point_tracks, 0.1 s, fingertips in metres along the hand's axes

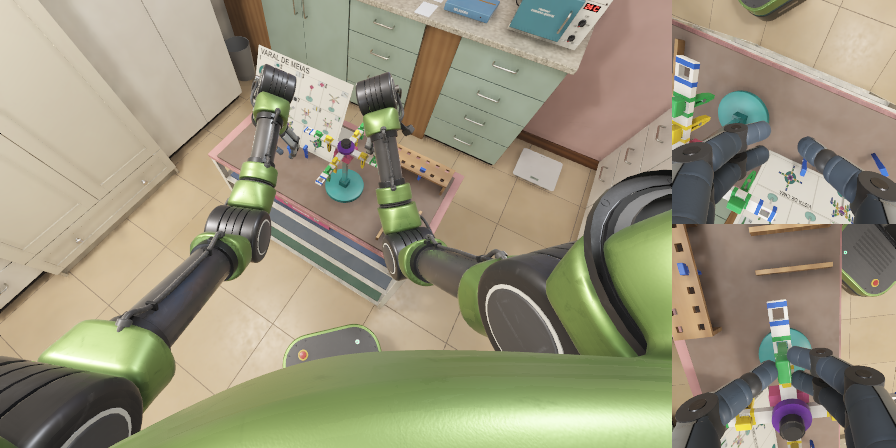R 123 -221 817, -1 46 89, -55 74 -39, 8, tips 0 -13 145, 12 11 147, -12 12 146. L -152 -221 846, 21 45 87, -94 -16 31, 23, tips 0 20 146, 12 -20 147, -12 -19 146. Base. Camera 934, 0 -44 -90
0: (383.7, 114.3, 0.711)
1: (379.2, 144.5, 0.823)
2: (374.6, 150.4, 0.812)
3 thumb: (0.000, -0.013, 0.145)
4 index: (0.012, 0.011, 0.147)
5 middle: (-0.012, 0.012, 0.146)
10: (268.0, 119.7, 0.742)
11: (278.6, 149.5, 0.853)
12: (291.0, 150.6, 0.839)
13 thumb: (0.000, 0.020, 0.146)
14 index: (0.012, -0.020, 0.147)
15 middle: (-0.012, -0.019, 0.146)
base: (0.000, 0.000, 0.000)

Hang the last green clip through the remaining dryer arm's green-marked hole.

0: (383.5, 115.6, 0.715)
1: (378.5, 146.2, 0.825)
2: (375.1, 150.5, 0.817)
3 thumb: (0.000, -0.005, 0.142)
4 index: (0.012, 0.005, 0.144)
5 middle: (-0.012, 0.008, 0.145)
10: (267.9, 119.7, 0.742)
11: (278.6, 149.5, 0.853)
12: (291.0, 150.6, 0.839)
13 thumb: (0.000, 0.021, 0.146)
14 index: (0.012, -0.019, 0.147)
